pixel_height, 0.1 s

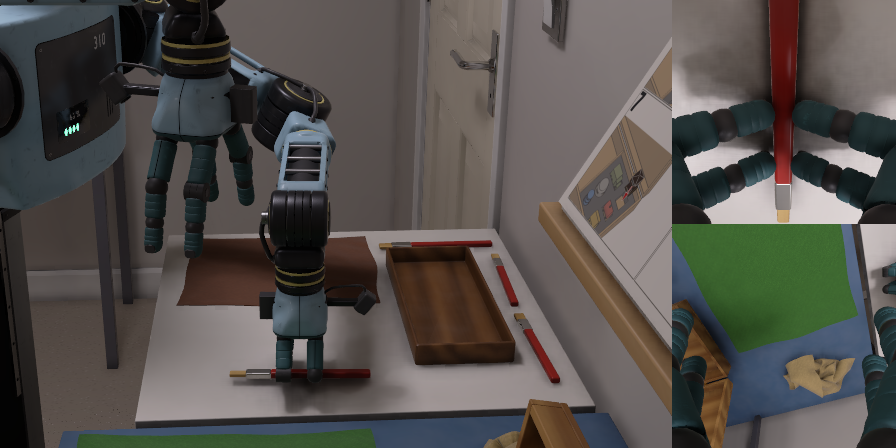R -119 355 911, 0 100 0, 27 0 96, 112, tips 19 -66 131, 19 66 131, -19 66 131, -19 -66 131. L -38 679 1162, 0 100 0, 0 0 -100, 8, tips 19 12 108, 19 -13 108, -19 -12 108, -19 12 108. Base. Camera 678, 0 37 93, 100 -1 0

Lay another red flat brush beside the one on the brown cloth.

R201213322500500500500 L299352034500491500496t500499499i500502498m500503499r500497498 B500500500
